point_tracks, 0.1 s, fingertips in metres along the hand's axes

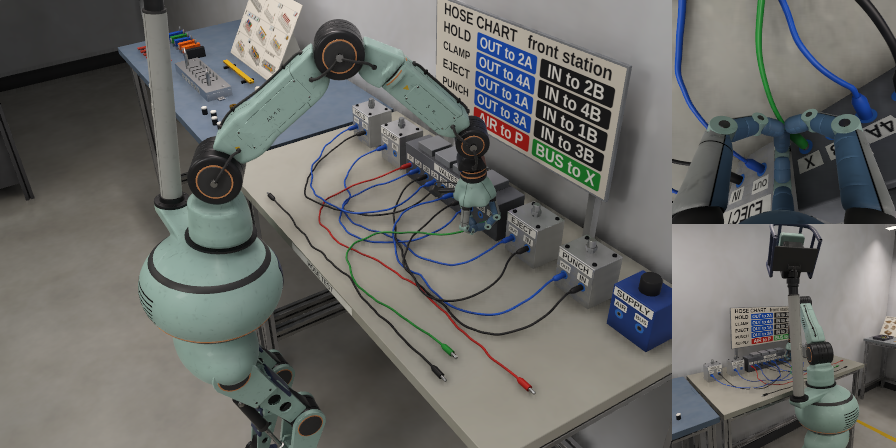R 334 12 1664, 16 80 58, 63 -54 56, 1, tips 0 -8 132, 11 4 133, -5 0 133. Base. Camera 1004, -7 -83 -56
0: (473.2, 186.3, 1.595)
1: (473.5, 230.5, 1.659)
2: (478.0, 225.7, 1.670)
3 thumb: (0.000, -0.008, 0.132)
4 index: (0.011, 0.004, 0.133)
5 middle: (-0.005, 0.000, 0.133)
base: (0.000, 0.000, 0.000)

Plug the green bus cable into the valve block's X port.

0: (472.4, 187.0, 1.593)
1: (473.5, 230.8, 1.658)
2: (478.5, 225.3, 1.671)
3 thumb: (0.000, 0.004, 0.122)
4 index: (-0.009, -0.005, 0.116)
5 middle: (0.015, -0.009, 0.115)
